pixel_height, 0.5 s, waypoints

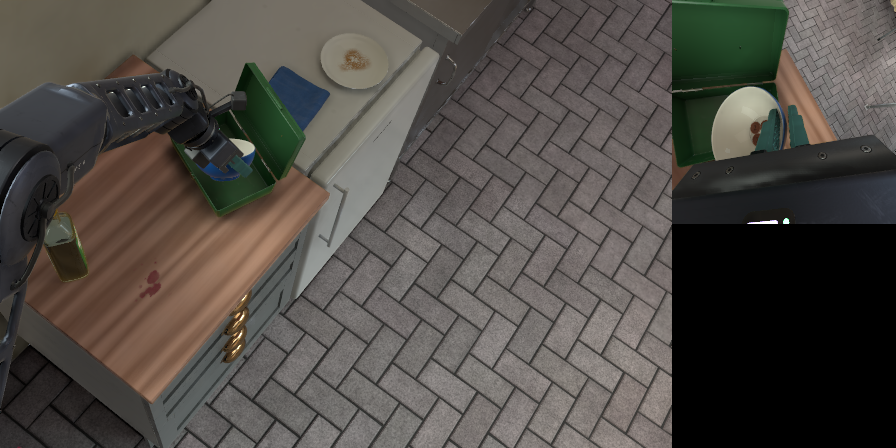R 0 1189 697, 55 83 1, 54 -34 -77, 13. Camera 1326, 13 89 44, 99 -14 0

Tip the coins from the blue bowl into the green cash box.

R248153145469467493487
